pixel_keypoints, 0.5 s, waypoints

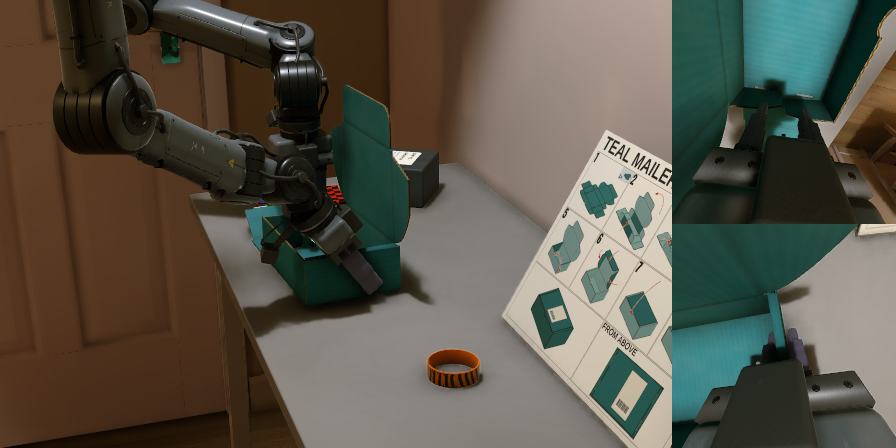R 48 84 1673, 58 71 40, 32 25 -91, 15. L -54 -29 1853, 4 93 36, -94 15 -29, 45. Base. Camera 706, -4 -93 -36

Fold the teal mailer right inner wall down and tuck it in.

R481507500524581505536595497 L462376501445484501485476502 B500500500
